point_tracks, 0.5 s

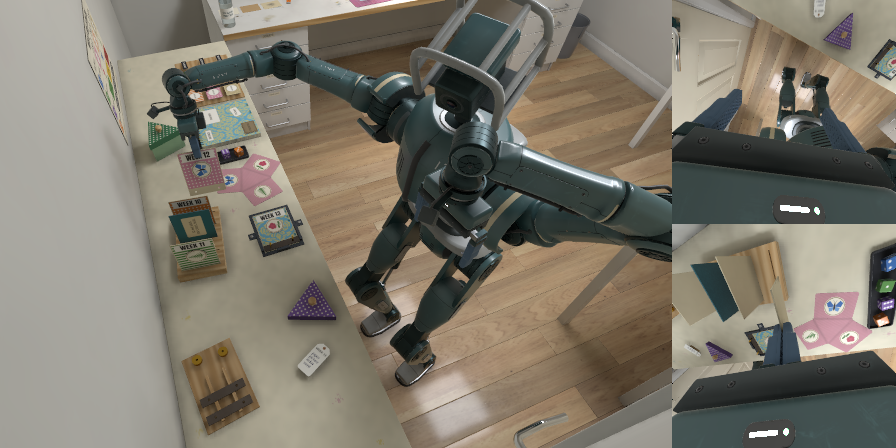R -400 -205 1271, 5 76 65, -27 -62 74, 1. L 190 22 789, -2 61 79, -55 -67 50, 110. Base. Camera 1114, 2 -61 -79
0: (184.7, 113.4, 1.193)
1: (196.2, 153.5, 1.263)
2: (195.9, 149.9, 1.279)
10: (457.5, 190.5, 0.694)
11: (418.1, 211.7, 0.822)
12: (467.0, 261.4, 0.756)
base: (0.000, 0.000, 0.000)

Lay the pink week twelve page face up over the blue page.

0: (225.9, 118.7, 1.320)
1: (237.5, 157.7, 1.326)
2: (237.4, 158.1, 1.346)
10: (457.5, 190.6, 0.694)
11: (418.0, 211.9, 0.821)
12: (467.0, 261.6, 0.756)
